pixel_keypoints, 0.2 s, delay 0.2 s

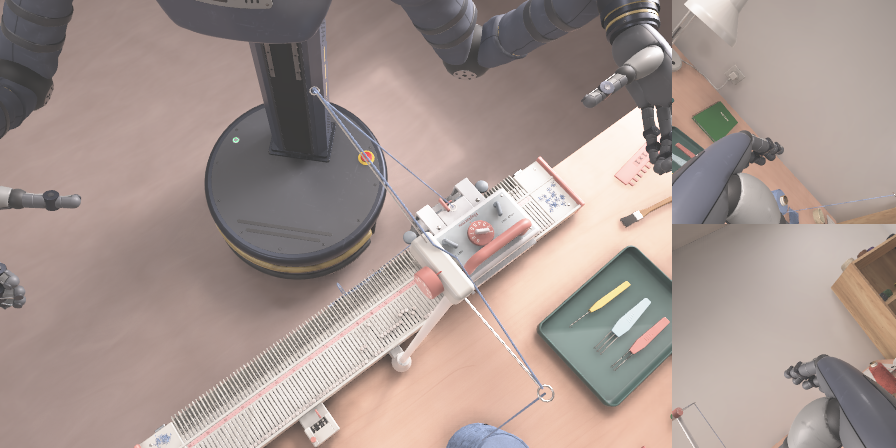R -312 17 592, 97 24 -3, -20 72 -66, 96, tips 15 -12 123, 21 106 124, 4 106 125, -13 107 122, -28 104 102. L 342 -110 643, -56 78 -28, -81 -58 2, 96, tips 15 12 123, 21 -106 124, 4 -106 125, -13 -107 122, -28 -104 102. Camera 1721, -2 -35 -94

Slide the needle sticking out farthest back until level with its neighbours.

R119481499230472491178577508t520516501i501492502m500483501r500483503l498488506 L836247499
